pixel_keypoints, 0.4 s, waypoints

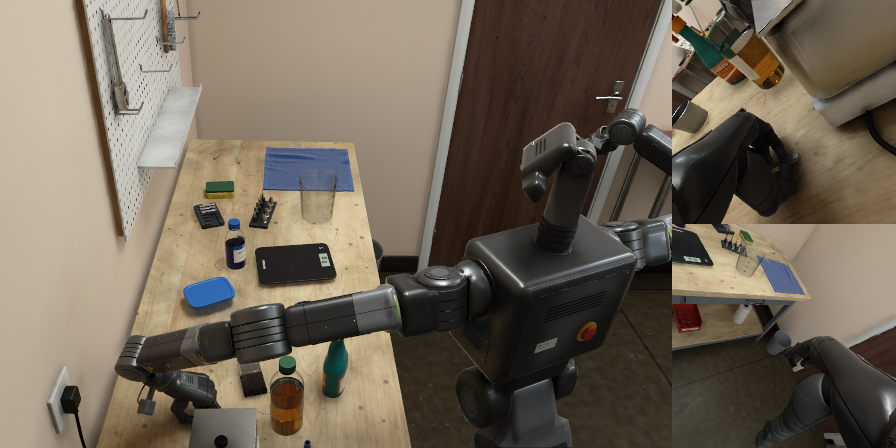R 598 -111 1590, -5 82 56, -67 -45 59, 96, tips 15 -12 123, 21 106 124, 4 106 125, -13 107 122, -28 104 102. L -293 425 1296, -5 82 56, -98 7 -19, 0, tips 18 -35 106, 19 -54 107, 6 -43 68, -10 -40 60, -21 -40 54. Base. Camera 1242, 5 -83 -56

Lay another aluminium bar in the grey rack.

R736375500t500500500r500500500 L363720496362779496372777496t500497499i501503498m500500497r500499498l500499498
